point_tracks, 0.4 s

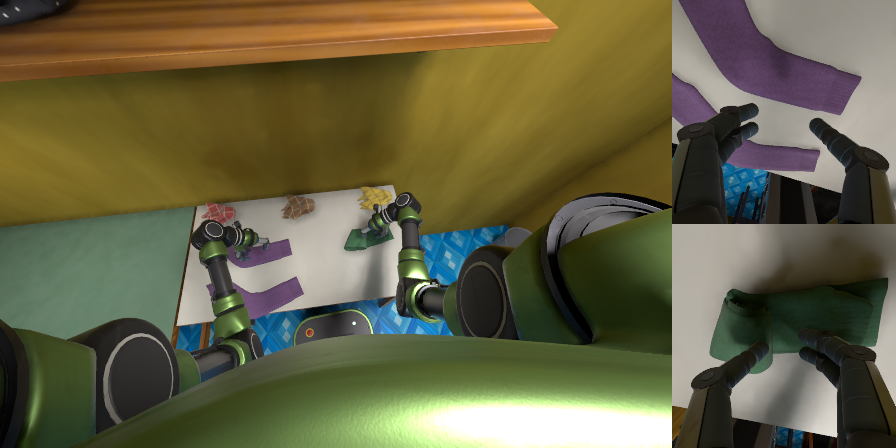R 154 48 982, -17 48 86, 96 -10 25, 33, tips 0 -26 146, 12 24 147, -12 24 147. L -315 109 879, 0 46 89, 89 -40 20, 56, tips 0 37 145, 12 -36 146, -12 -36 146. Base. Head -11 63. Camera 945, 0 -45 -89
0: (379.3, 220.5, 0.879)
1: (364.4, 234.7, 0.976)
2: (375.6, 233.3, 0.989)
3: (0.000, -0.026, 0.146)
4: (0.012, 0.024, 0.147)
5: (-0.012, 0.024, 0.147)
10: (243.5, 238.7, 0.773)
11: (264.0, 246.6, 0.887)
12: (245.3, 254.9, 0.872)
13: (0.000, 0.037, 0.145)
14: (0.012, -0.036, 0.146)
15: (-0.012, -0.036, 0.146)
base: (0.000, 0.000, 0.000)
head: (-0.192, 1.098)

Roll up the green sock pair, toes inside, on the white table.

0: (374.4, 221.1, 0.873)
1: (364.5, 234.9, 0.978)
2: (376.1, 232.6, 0.982)
4: (0.012, 0.025, 0.147)
10: (243.4, 238.7, 0.773)
11: (264.0, 246.6, 0.887)
12: (245.2, 254.9, 0.872)
13: (0.000, 0.038, 0.145)
15: (-0.012, -0.036, 0.147)
head: (-0.193, 1.098)
